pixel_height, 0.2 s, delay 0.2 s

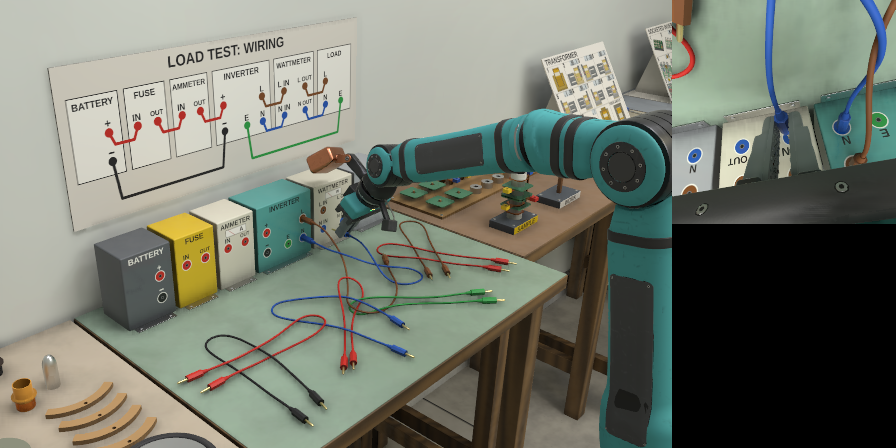R 21 682 1461, -42 82 39, -69 0 -73, 11. Camera 742, 0 42 91, 100 0 0

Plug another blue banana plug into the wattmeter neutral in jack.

R342232051500500500489
